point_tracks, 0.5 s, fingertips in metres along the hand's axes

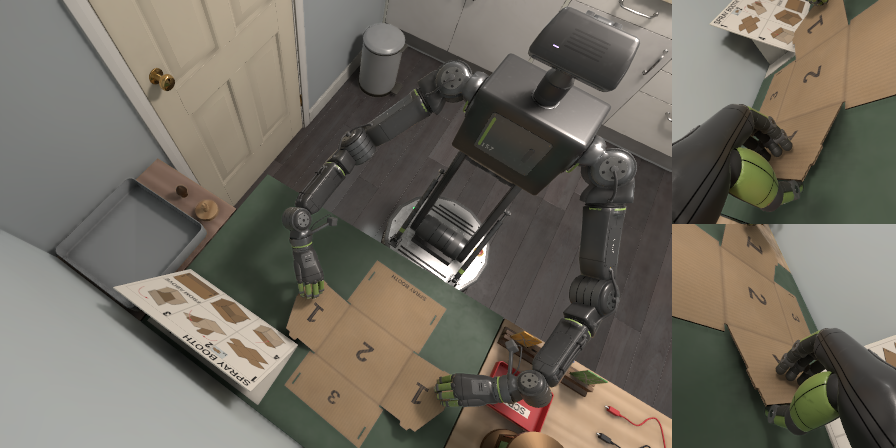R -68 185 1142, -6 65 76, 38 72 -58, 34, tips 15 21 125, 21 70 125, 4 71 126, -12 71 122, -27 74 109. L 307 446 1034, -30 49 82, 95 22 22, 34, tips 15 -22 125, 21 -71 126, 4 -71 126, -12 -71 122, -27 -74 109. Base. Camera 1177, 3 -40 -91
0: (313.2, 261.5, 1.051)
1: (309.4, 277.1, 1.158)
2: (315.5, 291.7, 1.126)
3 thumb: (0.015, 0.021, 0.125)
4 index: (0.021, 0.070, 0.125)
5 middle: (0.004, 0.071, 0.126)
6 ring: (-0.012, 0.071, 0.122)
7 little: (-0.027, 0.074, 0.109)
10: (474.0, 379.8, 0.935)
11: (456.1, 387.6, 1.040)
12: (438.6, 385.1, 1.028)
13 thumb: (0.015, -0.022, 0.125)
14 index: (0.021, -0.071, 0.126)
15 middle: (0.004, -0.071, 0.126)
16 ring: (-0.012, -0.071, 0.122)
17 little: (-0.027, -0.074, 0.109)
base: (0.000, 0.000, 0.000)

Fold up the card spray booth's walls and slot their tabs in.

0: (328.3, 265.7, 0.987)
1: (320.0, 281.0, 1.093)
2: (330.0, 295.0, 1.069)
3 thumb: (0.015, 0.024, 0.124)
4 index: (0.021, 0.071, 0.125)
7 little: (-0.027, 0.073, 0.109)
10: (463.3, 364.2, 0.897)
11: (448.2, 377.0, 0.997)
12: (429.7, 370.0, 0.994)
13 thumb: (0.015, -0.023, 0.125)
16 ring: (-0.012, -0.072, 0.122)
17 little: (-0.027, -0.073, 0.109)
